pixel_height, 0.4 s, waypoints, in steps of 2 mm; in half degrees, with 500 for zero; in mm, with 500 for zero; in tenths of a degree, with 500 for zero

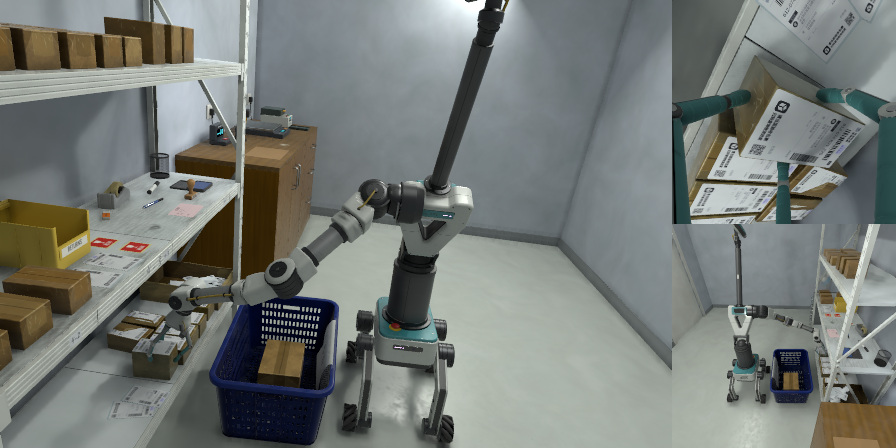R -509 1063 1348, -37 93 2, -93 -37 4, 86, tips 0 -48 199, 42 23 200, -45 25 199. Base. Camera 1355, 4 35 94, 99 -10 0

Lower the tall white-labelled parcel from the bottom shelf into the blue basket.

R162349155500500500485t500511499i481494498m520493498 B500500500
